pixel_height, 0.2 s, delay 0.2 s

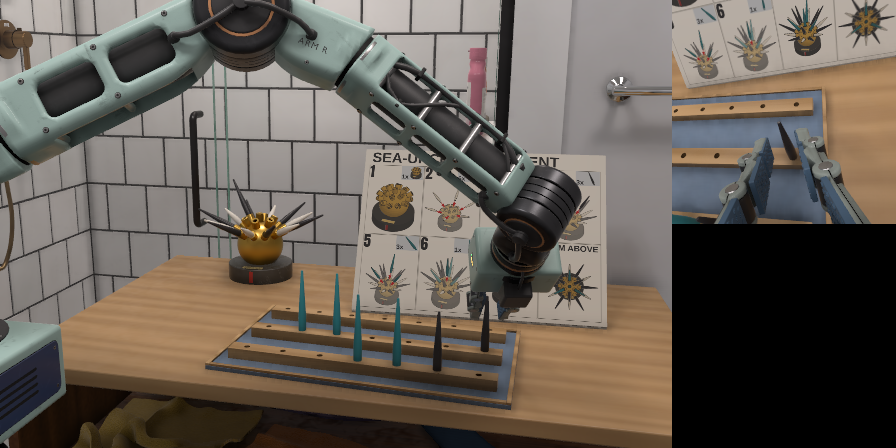R 211 325 931, 2 64 77, 100 0 -2, 26. Base. Camera 425, 0 22 98, 100 0 0

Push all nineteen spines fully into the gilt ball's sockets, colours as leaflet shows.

R485330056500500500494
